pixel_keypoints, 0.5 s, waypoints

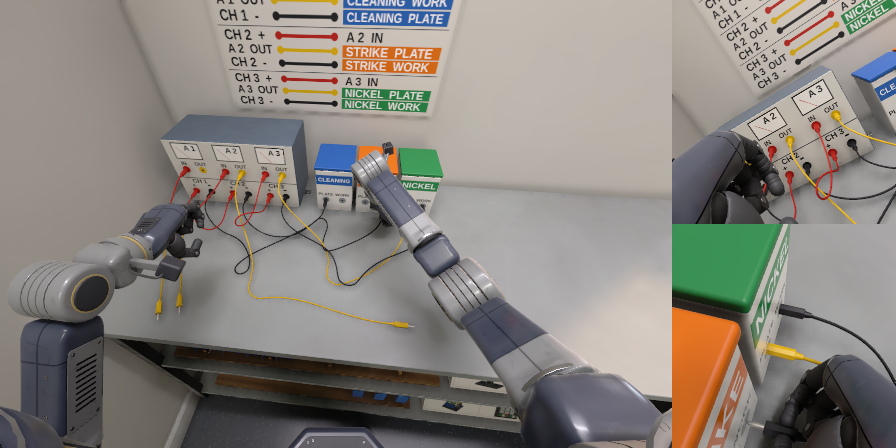R 133 -34 792, -24 23 94, 90 41 13, 1, tips 18 35 106, 19 56 108, 7 44 66, -10 42 58, -22 41 53. L -271 22 537, 15 26 95, 0 96 -27, 10, tips 18 -29 107, 18 -65 108, 6 -44 74, -10 -40 66, -21 -39 60. Base. Head 0 46. Camera 581, 0 -70 -72

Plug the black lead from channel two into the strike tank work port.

R562460504541479504546482503t500503499i501496498m500500500r500500500l500500500 L317489499365524501366506498t500500500i500501500m500500500r500500500l500500500 B500500500 E500500
